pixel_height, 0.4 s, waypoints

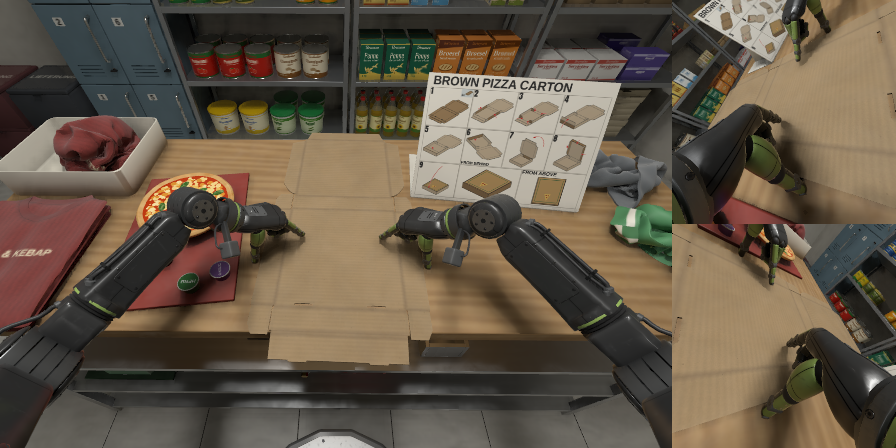R 154 560 414, -9 99 7, -79 -11 60, 72, tips 15 -13 123, 16 106 124, 7 44 74, -10 40 66, -21 39 60. L -129 560 426, 10 99 6, -83 12 -54, 73, tips 15 13 123, 16 -106 124, 7 -44 74, -10 -40 66, -21 -39 60. Base. Head 0 49. Camera 577, 0 75 66, 100 0 0

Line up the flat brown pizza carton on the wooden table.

R400249011500500501490t500501500i500500500m500500501r500500500l501500500 L282245011500500499489t502496501i500500500m500500501r500500500l500500500 B500500500 E501499
